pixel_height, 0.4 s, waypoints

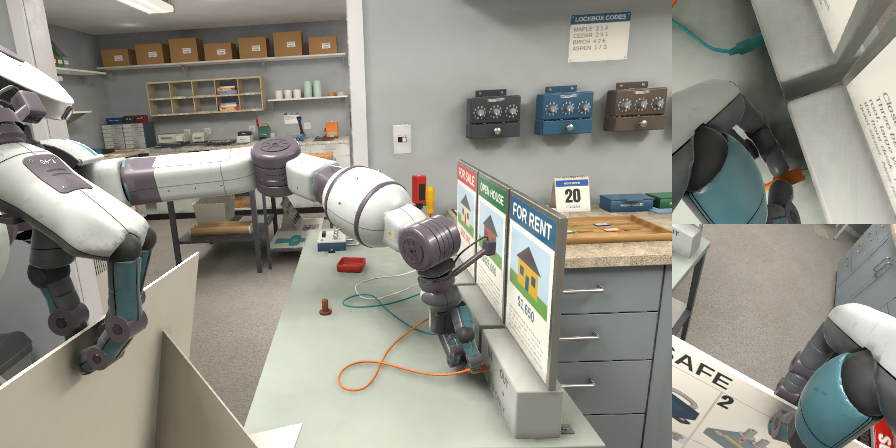R -213 187 362, -13 99 1, 97 13 -18, 0, tips 21 44 152, 28 60 153, 6 61 153. L 221 487 753, 24 75 -61, 4 -64 -77, 0, tips 24 -44 132, 28 -69 135, 9 -56 78. Base. Camera 517, -1 25 97, 100 5 0

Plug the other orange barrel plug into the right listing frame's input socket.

R096341331500500500500t503529487i500480490m501490494 L477372033t504479489i503520488m500500500 B500500500
